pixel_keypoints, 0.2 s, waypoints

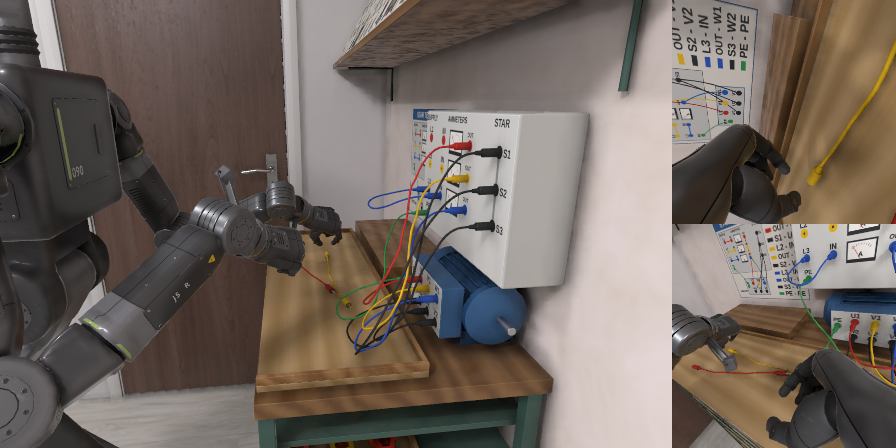R -116 66 791, -26 46 85, 93 -11 34, 15, tips 15 26 124, 15 67 126, 6 44 74, -10 40 66, -21 39 60. L -25 49 1139, 0 52 85, -99 9 -6, 11, tips 15 -28 125, 16 -65 126, 6 -43 74, -10 -40 66, -21 -39 59. Base. Camera 418, -1 -96 -28

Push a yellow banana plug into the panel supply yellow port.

R448509500431552501447548499t500500500i500500500m500500500r500500500l500500500 L488495500485530499494528499t500500500i500500500m500500500l499500500 B500500500
